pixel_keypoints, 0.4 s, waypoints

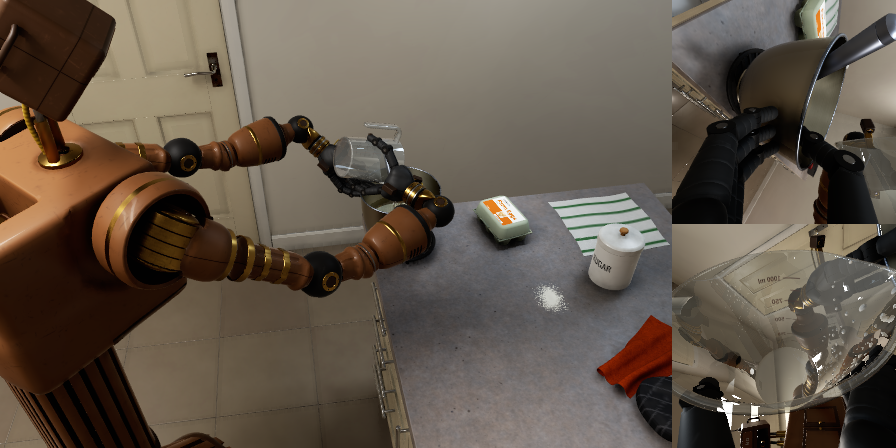R 73 -160 1555, -72 -56 41, -31 79 53, 107, tips 0 -61 146, 23 70 147, 0 63 148, -23 59 147. L 75 -107 1714, 75 66 3, 46 -48 -75, 19, tips 0 19 145, 23 -16 147, 0 -17 146, -23 -12 146. Camera 1193, -5 -77 -64

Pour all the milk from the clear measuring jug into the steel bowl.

R564442500535376503521431498t500530500i500490503m500483502r500479501 L494398501528438504524445497t500492497i500504499m500500500r500503499
